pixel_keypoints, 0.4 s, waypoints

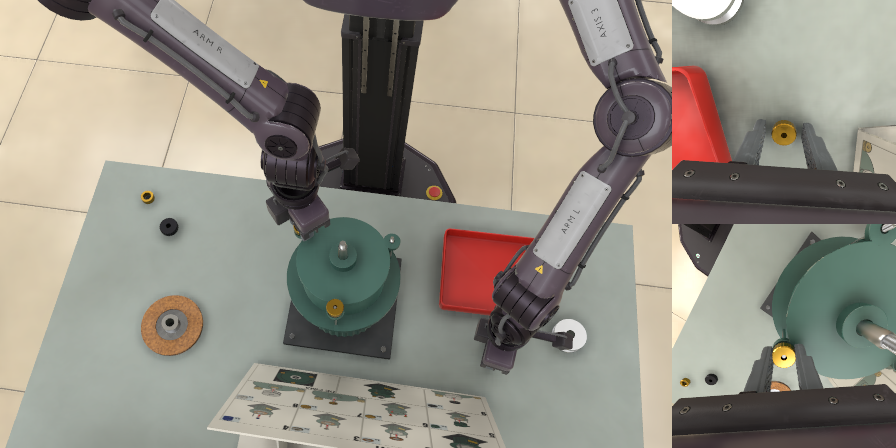R -56 3 1049, 2 43 90, 54 76 -37, 24. L 285 231 1173, 2 43 90, -32 86 -40, 41. Base. Camera 1178, -2 -43 -90

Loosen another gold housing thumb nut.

R460448500452489498480512502 L668660500 B500500500
